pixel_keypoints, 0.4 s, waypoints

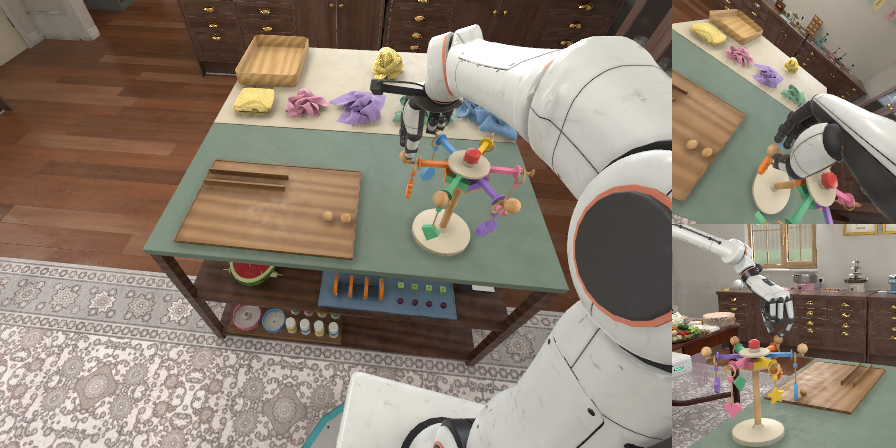R 171 -182 766, -1 61 79, 14 -78 61, 19, tips 21 46 177, 34 87 178, 9 87 178, -14 57 94, -30 55 85. Base. Camera 1587, 0 -62 -79

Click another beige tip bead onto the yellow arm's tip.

R580293470569381465569356483t500489500i500511500m500511500r500500500l501500500 B500500500
